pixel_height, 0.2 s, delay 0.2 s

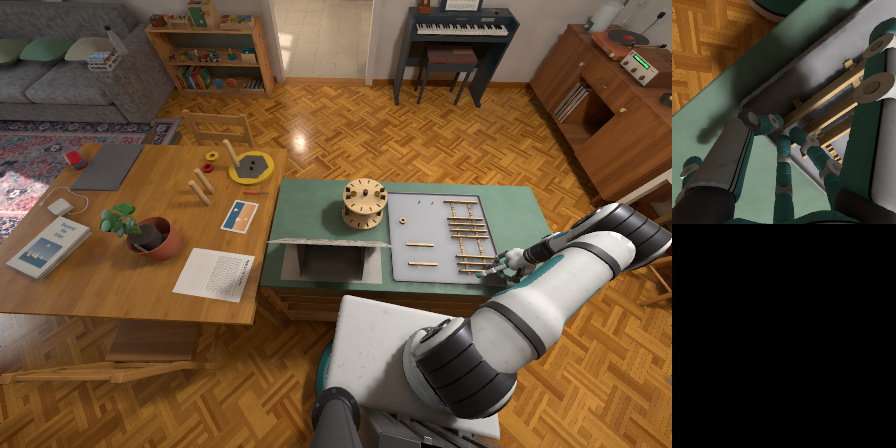R 664 956 355, -15 99 4, 4 -3 100, 14, tips 0 -15 146, 113 -37 129, 9 12 147, -9 12 146, -112 -37 129. Base. Camera 995, 0 86 51, 100 0 0

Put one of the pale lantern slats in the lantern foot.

R497270028500500500501t500501500i500500500m499499500r500500500l500500500
